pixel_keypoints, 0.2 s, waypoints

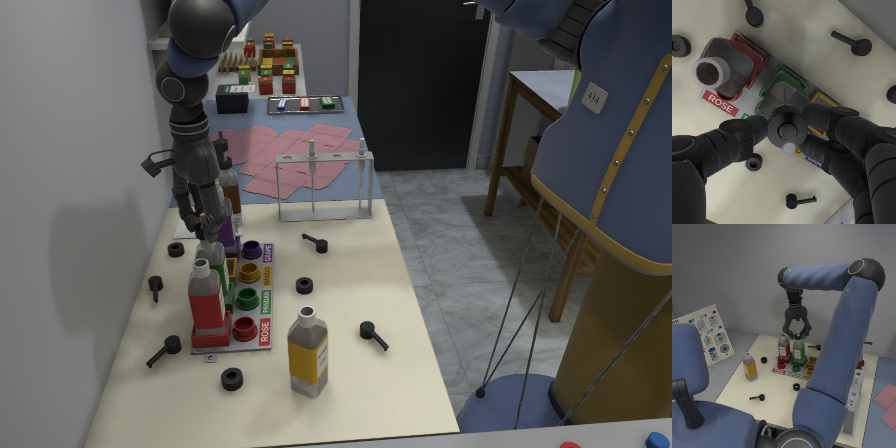R -237 2 916, -2 83 56, -59 -46 66, 26, tips 0 -24 176, 15 25 178, -15 25 178. Base. Camera 710, 0 -83 -55

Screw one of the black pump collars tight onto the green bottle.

R361417503373510509366499498t500507498i500494499m500493498 B500500500
